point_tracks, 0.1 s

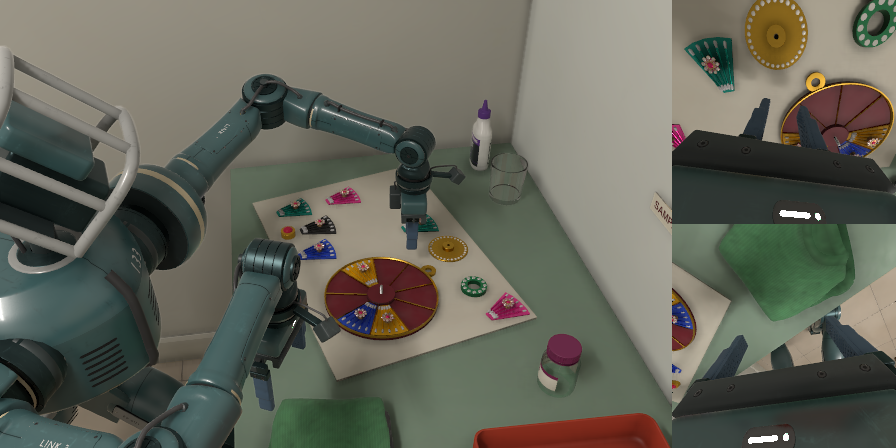R -78 215 1041, 3 78 62, -33 59 -73, 110. L 151 24 1417, 3 79 61, -5 61 -79, 39. Base. Camera 963, -3 -78 -62
0: (275.5, 311.6, 0.966)
1: (298.5, 337.9, 1.089)
2: (264.3, 403.8, 0.993)
10: (412.5, 185.6, 1.344)
11: (410.9, 244.2, 1.394)
12: (409.9, 225.7, 1.440)
base: (0.000, 0.000, 0.000)

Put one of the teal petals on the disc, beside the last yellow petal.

10: (418.6, 170.7, 1.384)
11: (416.8, 228.2, 1.434)
12: (415.7, 210.8, 1.481)
